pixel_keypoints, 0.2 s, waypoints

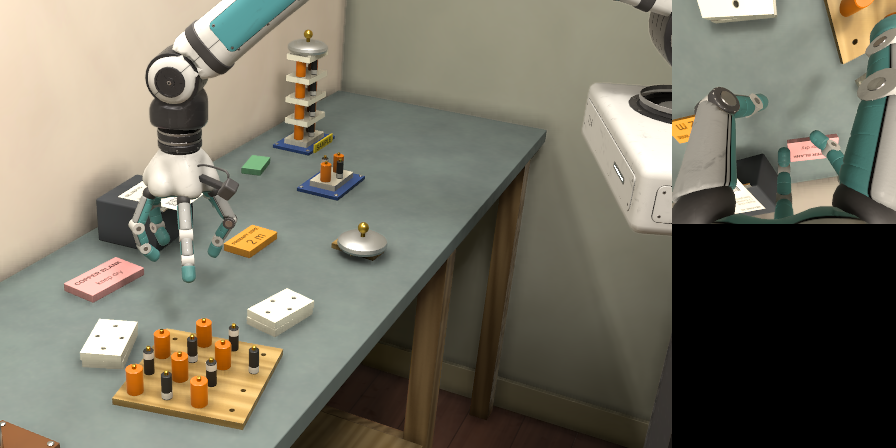R -219 31 1296, -4 91 42, -99 -8 7, 70, tips 0 -43 147, 112 -36 129, 25 35 147, -25 35 146, -111 -36 131. Camera 673, 5 -90 -43

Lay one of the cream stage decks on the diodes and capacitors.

R322434464355558466295551465t500500500i499500501m500499500r500500500l498499498
